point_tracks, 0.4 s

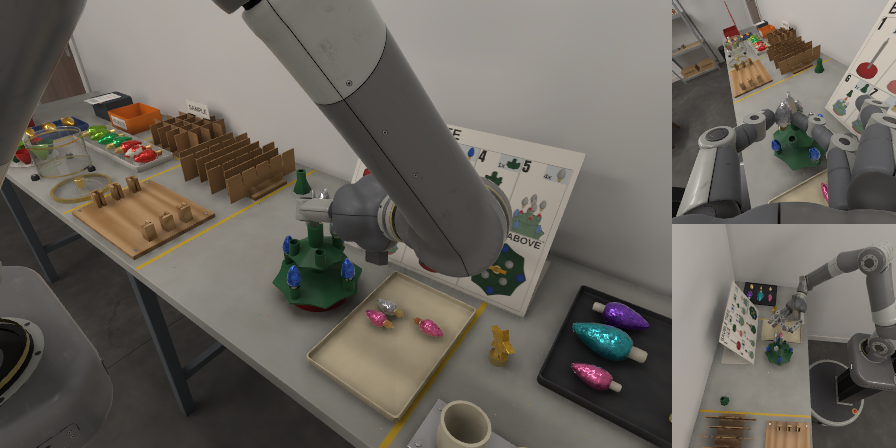R -14 -27 652, -49 -10 87, 87 -4 49, 21, tips 0 -24 175, 30 100 173, 0 21 178, -30 100 174. Base. Camera 571, -2 -83 -56
0: (369.7, 211.2, 0.549)
1: (314.4, 205.7, 0.642)
2: (337.7, 205.2, 0.663)
3: (0.000, -0.024, 0.175)
4: (0.030, 0.100, 0.173)
5: (0.000, 0.021, 0.178)
6: (-0.030, 0.100, 0.174)
base: (0.000, 0.000, 0.000)

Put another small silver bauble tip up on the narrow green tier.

0: (361.7, 253.7, 0.596)
1: (314.6, 237.6, 0.691)
2: (328.3, 232.5, 0.702)
3: (0.000, -0.020, 0.174)
4: (0.030, 0.101, 0.173)
5: (0.000, 0.015, 0.176)
6: (-0.030, 0.100, 0.173)
